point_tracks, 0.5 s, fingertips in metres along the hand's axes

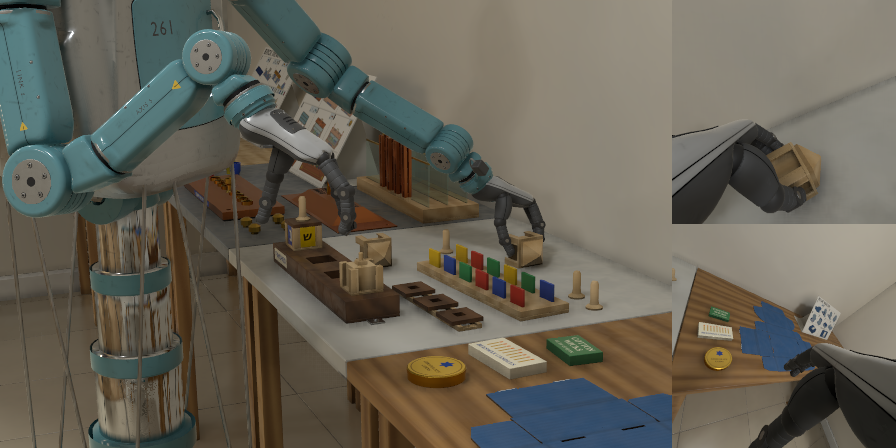R -38 -7 1370, 3 97 23, 89 8 -44, 96, tips 15 -12 123, 21 106 124, 4 106 125. L 338 40 2021, 19 98 -7, -88 14 -45, 38, tips 15 -18 124, 21 -72 126, 4 -71 126. Base. Camera 553, -3 -97 -23
0: (300.1, 119.6, 1.342)
1: (262.7, 213.5, 1.396)
2: (346.2, 220.8, 1.345)
3 thumb: (0.015, -0.012, 0.123)
4 index: (0.021, 0.106, 0.124)
5 middle: (0.004, 0.106, 0.125)
10: (509.2, 180.2, 2.030)
11: (509.3, 247.6, 2.008)
12: (535.3, 242.9, 2.035)
13 thumb: (0.015, -0.018, 0.124)
14 index: (0.021, -0.072, 0.126)
15 middle: (0.004, -0.071, 0.126)
base: (0.000, 0.000, 0.000)

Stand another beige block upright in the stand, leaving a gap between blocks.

10: (508.3, 171.4, 2.024)
11: (511.8, 238.2, 2.009)
12: (529.3, 235.2, 2.026)
13 thumb: (0.016, -0.038, 0.120)
14 index: (0.020, -0.058, 0.122)
15 middle: (0.004, -0.063, 0.123)
